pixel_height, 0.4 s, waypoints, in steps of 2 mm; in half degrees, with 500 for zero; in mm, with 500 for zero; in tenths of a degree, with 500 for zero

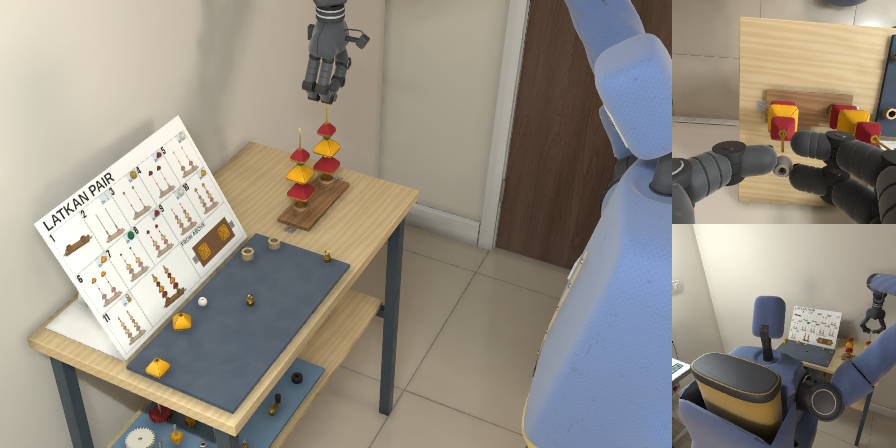R -8 932 1702, -1 100 0, -45 -1 -89, 10, tips 0 -17 159, 15 14 160, -15 15 160. Base. Camera 1945, 0 60 80, 100 -1 0

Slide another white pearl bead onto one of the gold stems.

R329102498500500500498t500502499i500500500m500498499 B500500500
